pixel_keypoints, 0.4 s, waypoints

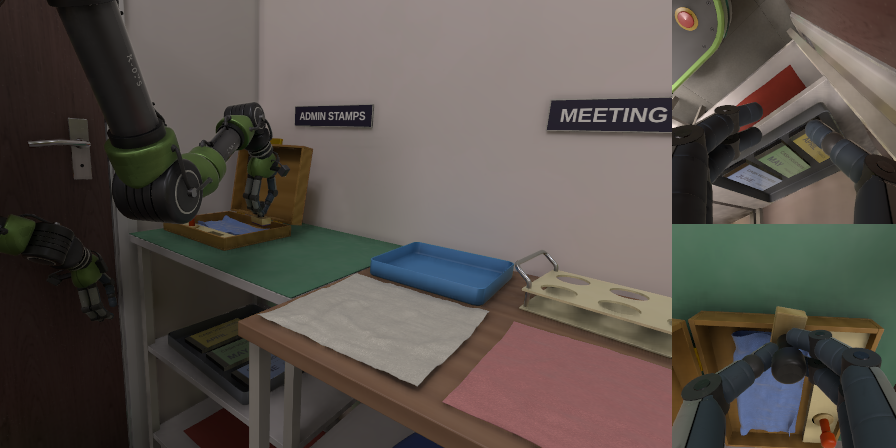R -197 -39 995, -10 96 27, -51 18 -84, 4, tips 0 -11 145, 12 11 147, -12 9 146. L -569 210 946, 17 88 44, -16 -41 90, 36, tips 0 27 145, 12 -26 147, -12 -26 146. Camera 1052, 5 -98 -21

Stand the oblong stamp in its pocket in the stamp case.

R388406497389475490385476495t500512496i500487495m500490496 L251564500277613504268636497t500500500i500500500m500500500
